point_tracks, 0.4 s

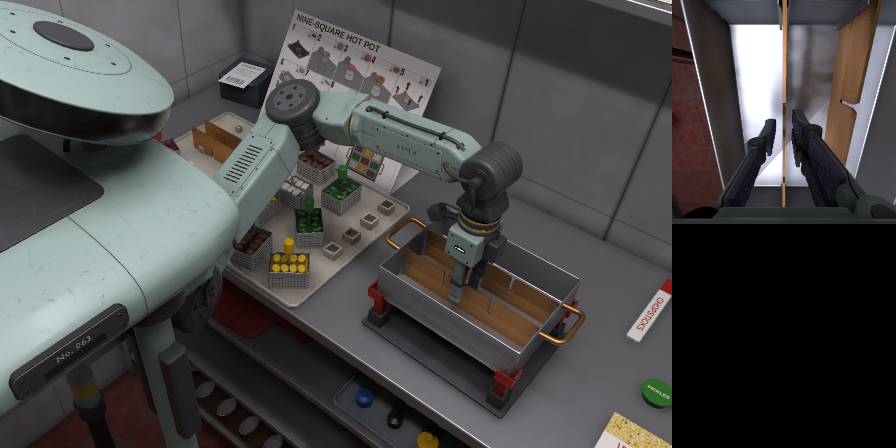R 210 107 1105, -4 74 67, 66 -48 58, 20. Base. Camera 945, 4 -75 -66
0: (473.7, 234.6, 1.025)
1: (453.9, 293.4, 1.093)
2: (467.0, 280.5, 1.117)
base: (0.000, 0.000, 0.000)

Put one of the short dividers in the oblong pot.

0: (469.9, 203.2, 1.003)
1: (450.4, 265.5, 1.071)
2: (463.8, 253.0, 1.094)
